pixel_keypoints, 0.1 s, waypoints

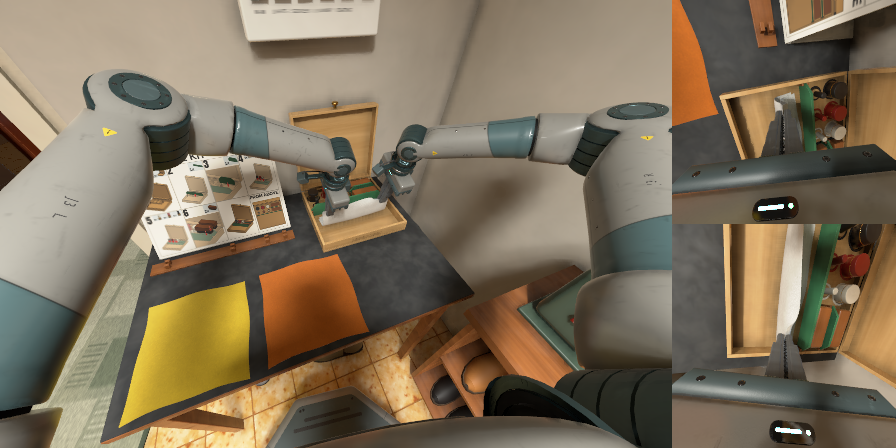R 164 -91 792, -11 42 90, -32 -87 37, 2. L -22 -43 746, -11 42 90, -32 -87 37, 3. Head -11 46. Camera 594, 0 -69 -72

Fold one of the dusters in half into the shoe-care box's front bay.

R561445495547472504546467497 L500468495492483501496497500 E496499
